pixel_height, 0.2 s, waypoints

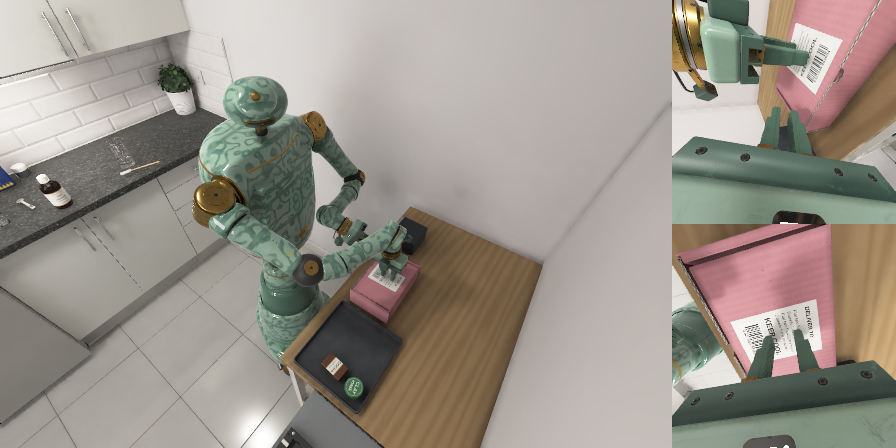R 180 911 633, 5 100 -4, 79 -6 -61, 28. L 139 869 731, 83 44 -34, -37 90 24, 12. Base. Camera 1003, -1 71 70, 100 1 0

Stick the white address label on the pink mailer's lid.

R381272084500500500500 L378236149496515507500 B500500500
